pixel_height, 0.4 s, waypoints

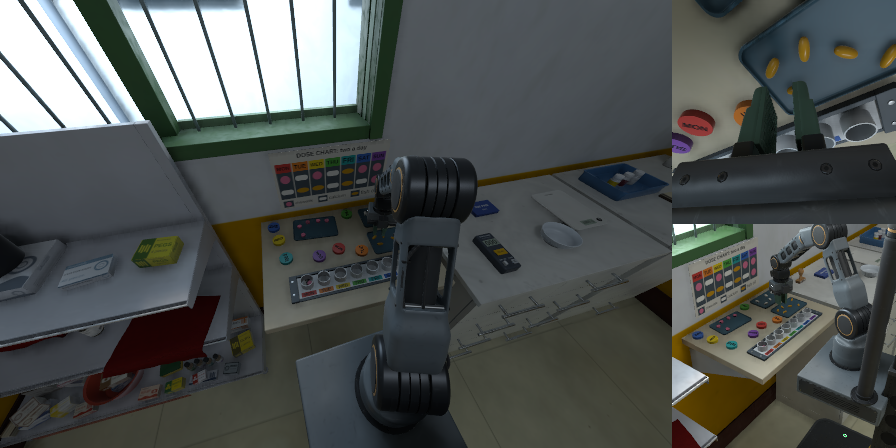R 153 587 533, 0 100 -1, 99 0 -12, 18. Base. Camera 649, 0 72 69, 100 0 0

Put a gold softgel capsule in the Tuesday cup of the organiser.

R384227052500505499500 B500500500
